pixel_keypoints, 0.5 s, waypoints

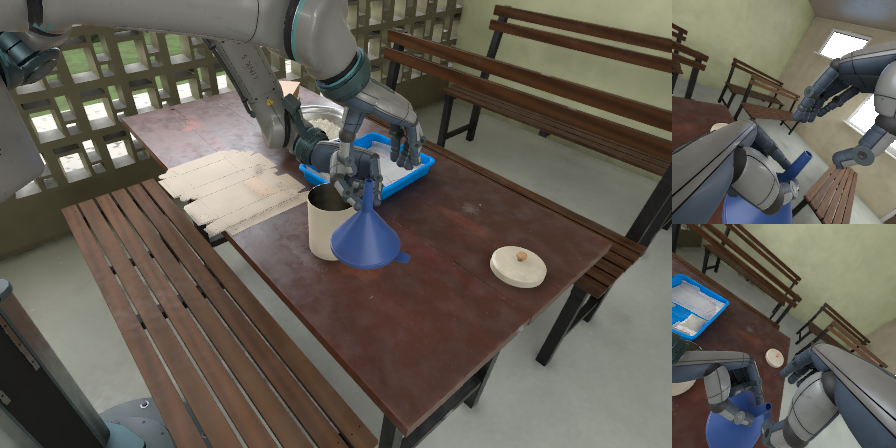R 56 -90 585, -1 79 62, 90 -27 35, 60, tips 15 10 122, 21 85 123, 4 85 123, -12 86 119, -28 86 105. L 50 -36 633, 21 83 -52, -97 13 -20, 1, tips 15 -30 122, 16 -58 121, 7 -33 72, -8 -29 66, -17 -30 59. Camera 624, 1 -78 -62

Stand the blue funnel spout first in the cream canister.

R538317536519440543546430521t500513500i500477500m500478500r500478500l500477503 L513379500527465500537462499t501492498i501507498m500501501r500501499l501500501
